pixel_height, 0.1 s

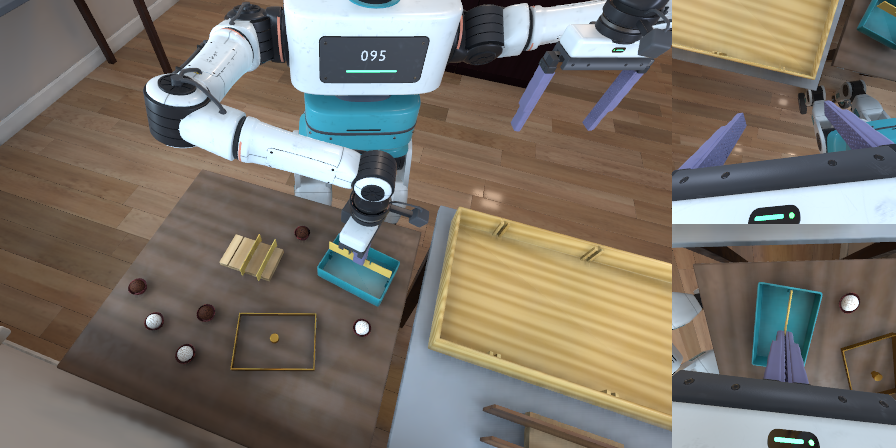R 67 658 349, 0 100 0, -48 0 -88, 1. L 414 427 512, 0 100 0, -100 0 -4, 128. Base. Camera 735, 2 84 55, 100 -2 0

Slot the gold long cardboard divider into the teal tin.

R360256076500501499499 L554121309
